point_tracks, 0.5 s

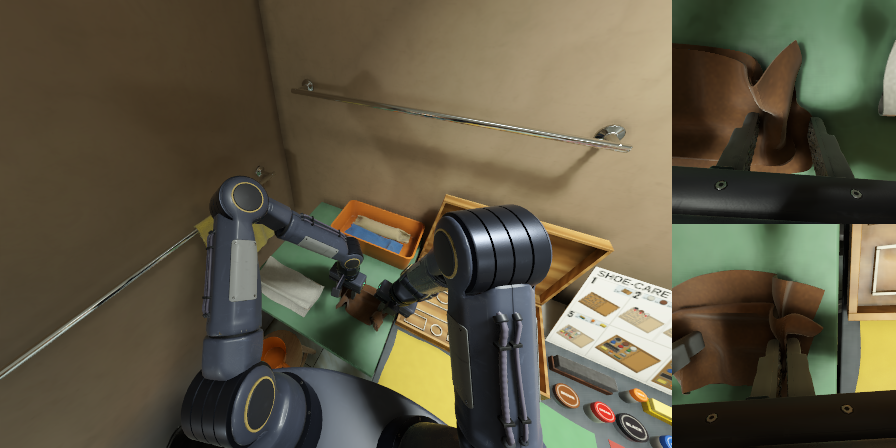R 152 272 724, -22 59 78, 84 52 -16, 5. L 37 237 781, 0 71 71, -86 -36 35, 43. Base. Head 15 45. Camera 736, 0 -70 -71
0: (398.3, 294.5, 0.631)
1: (378.6, 304.9, 0.726)
2: (385.3, 309.4, 0.722)
10: (346.9, 272.0, 0.696)
11: (337.7, 286.8, 0.792)
12: (353.6, 295.2, 0.769)
base: (0.000, 0.000, 0.000)
head: (0.260, 0.787)

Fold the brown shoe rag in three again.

0: (398.2, 294.4, 0.631)
1: (379.2, 305.3, 0.726)
2: (384.6, 308.9, 0.723)
10: (343.7, 271.1, 0.701)
11: (334.3, 285.5, 0.798)
12: (351.7, 294.7, 0.774)
head: (0.263, 0.786)
